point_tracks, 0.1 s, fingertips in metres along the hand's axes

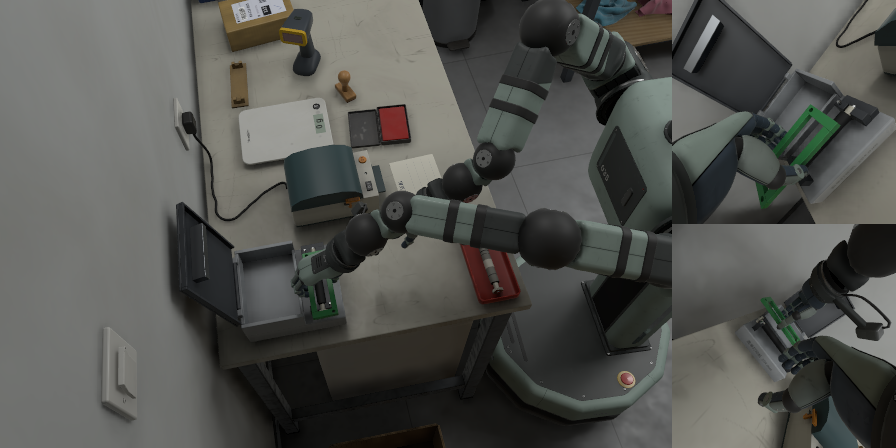R 106 43 1165, -14 52 84, -96 14 -24, 48, tips 12 9 105, 18 70 105, 4 70 105, -10 70 103. L -31 109 1146, 9 50 86, 99 -15 -2, 42, tips 13 -13 104, 17 -68 105, 3 -68 106, -10 -67 102. Base. Camera 1153, -8 -50 -86
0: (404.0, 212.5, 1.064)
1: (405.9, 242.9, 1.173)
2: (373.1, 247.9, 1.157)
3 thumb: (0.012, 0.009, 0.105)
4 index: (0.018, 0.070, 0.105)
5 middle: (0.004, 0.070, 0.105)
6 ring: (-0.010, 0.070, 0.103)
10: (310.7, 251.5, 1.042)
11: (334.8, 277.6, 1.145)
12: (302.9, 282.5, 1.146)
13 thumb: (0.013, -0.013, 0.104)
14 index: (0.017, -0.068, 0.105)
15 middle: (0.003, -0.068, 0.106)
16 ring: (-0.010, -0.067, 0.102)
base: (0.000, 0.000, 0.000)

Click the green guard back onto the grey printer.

0: (403.3, 212.9, 1.064)
1: (405.5, 243.0, 1.174)
2: (372.7, 248.2, 1.158)
10: (307.2, 241.8, 1.073)
11: (327.1, 268.6, 1.176)
12: (303.3, 272.2, 1.177)
13 thumb: (0.016, -0.049, 0.091)
14 index: (0.017, -0.046, 0.100)
15 middle: (0.004, -0.056, 0.103)
16 ring: (-0.010, -0.062, 0.102)
